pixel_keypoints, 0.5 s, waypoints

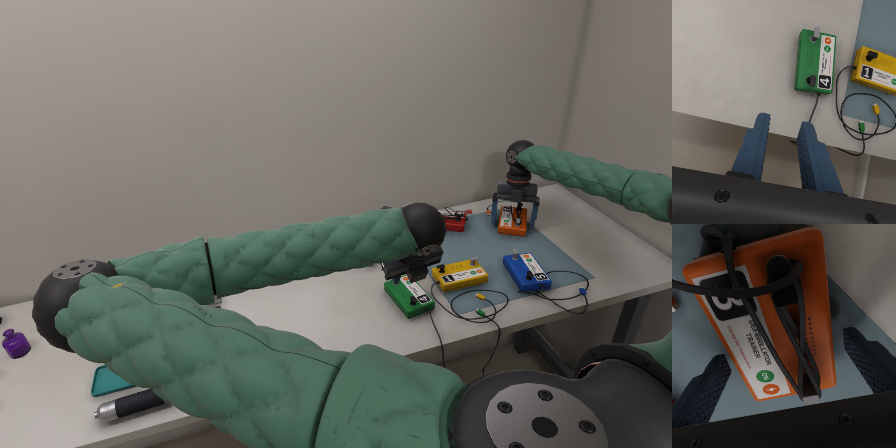R 548 -8 1448, 1 93 36, 93 12 -34, 101. L 139 105 959, 1 47 88, 94 -30 15, 26. Camera 845, -8 -84 -54

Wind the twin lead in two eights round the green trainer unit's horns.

R678404459654458468695467452 L583541505584571504564580505
